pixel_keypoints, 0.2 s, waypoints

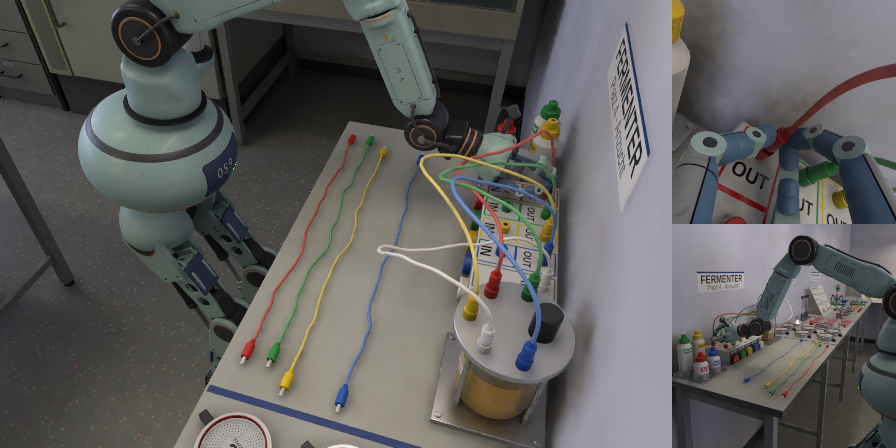R 399 -82 1015, 91 41 2, -24 56 -79, 6, tips 0 -15 145, 8 7 143, -2 7 143. Base. Camera 756, -1 -72 -69

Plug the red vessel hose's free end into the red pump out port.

R652403507706433520708454497t500532478i467478467m529477466 B500500500
